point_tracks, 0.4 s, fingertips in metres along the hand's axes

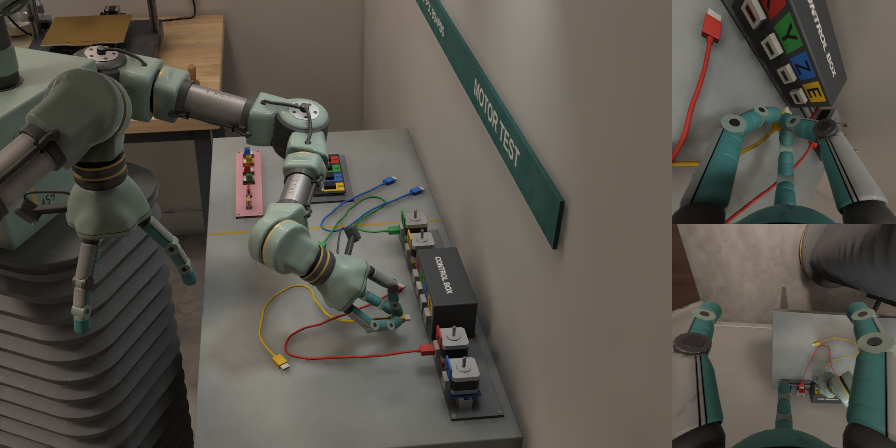R -265 72 1023, 1 84 55, 36 -52 78, 142, tips 0 -82 147, 71 41 147, -71 41 147. L 96 144 1348, 77 48 42, 63 -68 -36, 4, tips 0 2 144, 13 -5 146, -14 -5 146. Base. Camera 914, -1 -84 -55
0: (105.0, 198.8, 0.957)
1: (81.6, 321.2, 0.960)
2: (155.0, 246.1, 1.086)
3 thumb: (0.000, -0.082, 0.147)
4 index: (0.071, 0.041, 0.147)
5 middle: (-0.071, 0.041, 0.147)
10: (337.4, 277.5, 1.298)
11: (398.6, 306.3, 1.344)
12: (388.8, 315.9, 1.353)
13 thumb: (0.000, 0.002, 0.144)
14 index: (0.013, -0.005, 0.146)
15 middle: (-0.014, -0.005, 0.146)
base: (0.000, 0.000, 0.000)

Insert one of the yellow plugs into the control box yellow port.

0: (105.0, 198.5, 0.957)
1: (81.6, 320.9, 0.960)
2: (155.0, 245.9, 1.086)
10: (345.8, 279.3, 1.299)
11: (405.8, 307.9, 1.347)
12: (397.8, 315.9, 1.355)
13 thumb: (0.000, -0.005, 0.141)
14 index: (-0.001, 0.000, 0.139)
15 middle: (0.000, 0.000, 0.139)
